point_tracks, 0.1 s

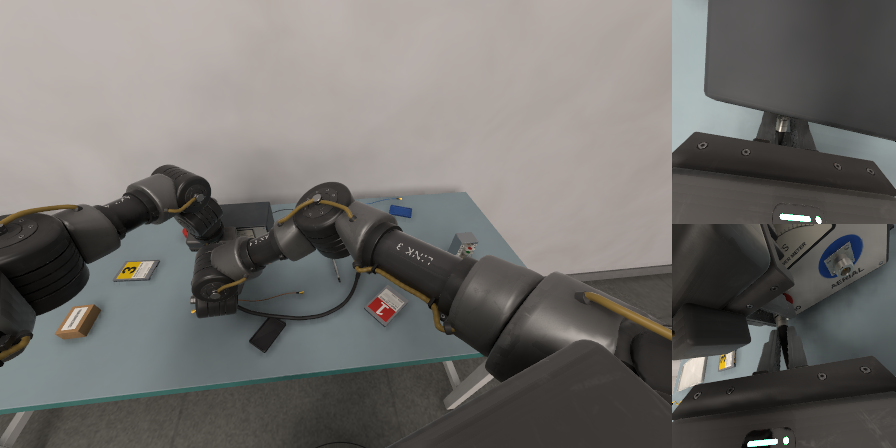R -315 115 705, -38 -15 91, 86 30 41, 11. L -321 90 733, -12 53 84, 99 -1 14, 19. Base. Head -22 43. Camera 617, 0 -73 -68
0: (218.3, 280.9, 0.596)
1: (214.0, 263.7, 0.699)
2: (225.9, 266.4, 0.712)
10: (210.0, 233.5, 0.633)
11: (229.4, 254.3, 0.736)
12: (215.1, 254.7, 0.731)
base: (0.000, 0.000, 0.000)
head: (-0.383, 0.750)

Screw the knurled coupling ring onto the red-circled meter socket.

0: (218.7, 280.1, 0.598)
1: (216.7, 263.5, 0.704)
2: (224.3, 265.2, 0.712)
10: (218.0, 233.2, 0.637)
11: (228.1, 254.6, 0.737)
12: (217.2, 253.9, 0.730)
